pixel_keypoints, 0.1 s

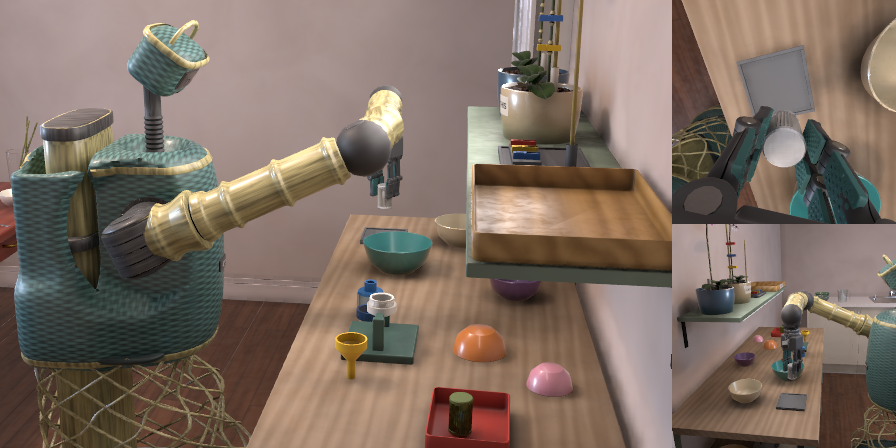R 128 -91 2428, 0 96 29, 79 18 -59, 36. Camera 758, 0 -96 -29

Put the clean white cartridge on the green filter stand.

R548380478540445478555450479
